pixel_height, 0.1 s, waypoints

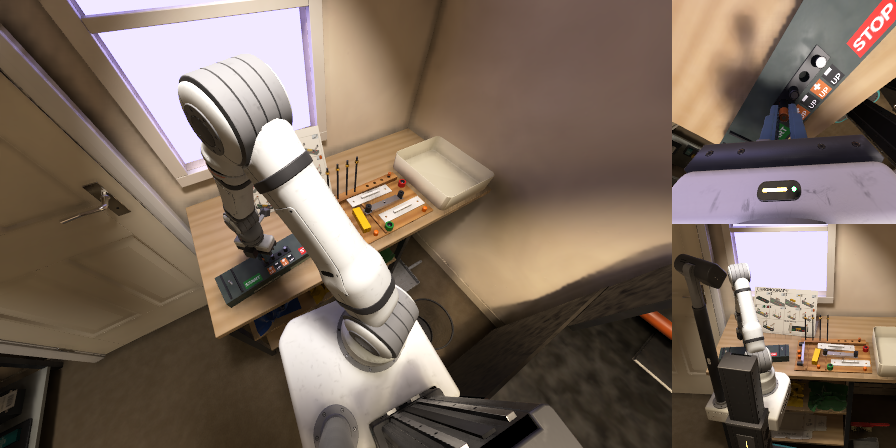R -248 689 362, 0 100 0, 98 0 -22, 13. Base. Head -23 54. Camera 776, 0 81 59, 100 0 0

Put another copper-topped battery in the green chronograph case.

R264258073500500500488 B501500500 E502500
